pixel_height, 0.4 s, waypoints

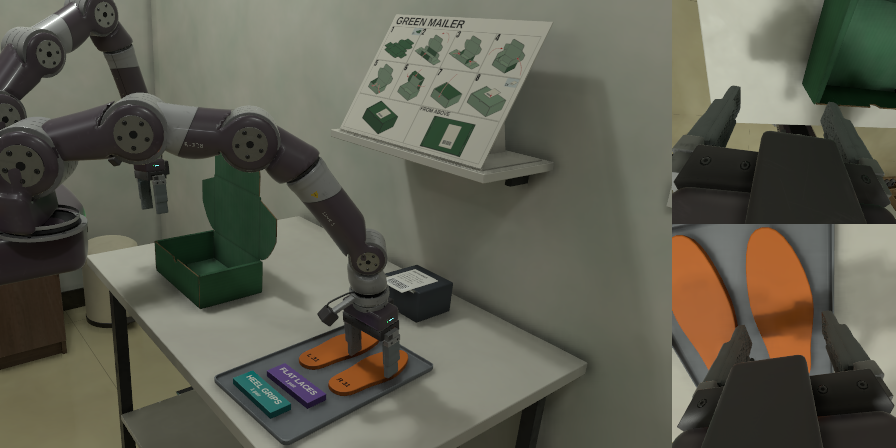R 100 592 946, 12 99 11, 68 0 -73, 82. L -440 486 1440, 11 99 -13, 60 -17 -78, 94. Base. Camera 632, 2 33 94, 100 -5 0

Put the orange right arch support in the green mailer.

R371366020500500499500 L153206146500500500500 B500500500
